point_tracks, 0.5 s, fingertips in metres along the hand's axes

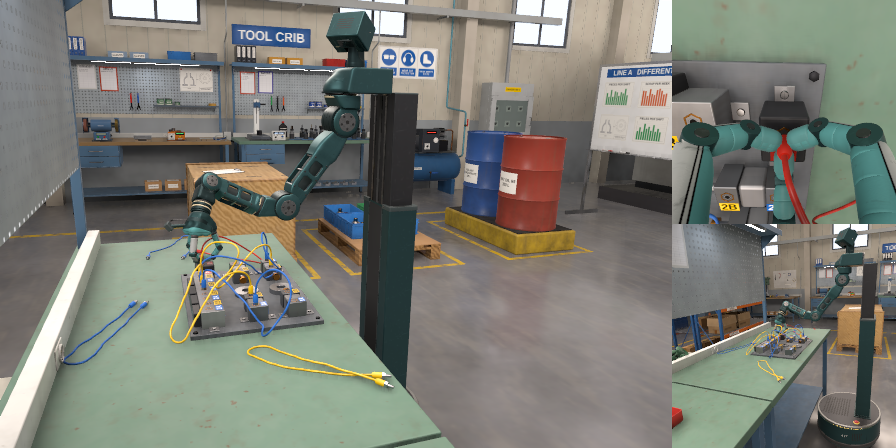R -415 118 1580, -2 97 24, 17 -23 96, 8, tips 0 -11 135, 11 6 136, -11 6 136. Base. Camera 1414, 2 -97 -24
0: (198.9, 223.4, 1.551)
1: (198.7, 262.5, 1.566)
2: (202.5, 259.8, 1.593)
3 thumb: (0.000, -0.011, 0.135)
4 index: (0.011, 0.006, 0.136)
5 middle: (-0.011, 0.006, 0.136)
base: (0.000, 0.000, 0.000)

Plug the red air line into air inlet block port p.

0: (199.3, 226.3, 1.554)
1: (199.7, 265.3, 1.570)
2: (203.5, 262.4, 1.597)
3 thumb: (0.000, 0.006, 0.121)
4 index: (-0.014, -0.008, 0.111)
5 middle: (0.014, -0.007, 0.111)
